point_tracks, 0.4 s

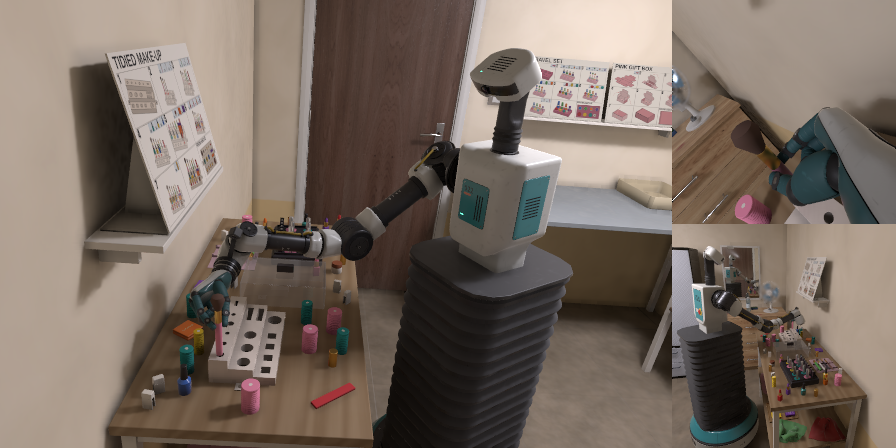R -254 212 1012, 44 71 -55, -86 15 -49, 2, tips 15 35 124, 16 59 126, 7 45 63, -11 43 56, -22 42 50. Base. Camera 751, 8 -92 -39
0: (201.0, 278.5, 1.079)
1: (221.8, 320.4, 1.018)
2: (211.6, 323.1, 1.007)
3: (0.015, 0.035, 0.124)
4: (0.016, 0.059, 0.126)
5: (0.007, 0.045, 0.063)
6: (-0.011, 0.043, 0.056)
7: (-0.022, 0.042, 0.050)
base: (0.000, 0.000, 0.000)

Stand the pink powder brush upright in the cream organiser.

0: (201.9, 281.4, 1.085)
1: (222.0, 323.5, 1.024)
2: (212.7, 325.8, 1.014)
3: (0.016, 0.048, 0.120)
4: (0.018, 0.046, 0.121)
6: (-0.011, 0.044, 0.055)
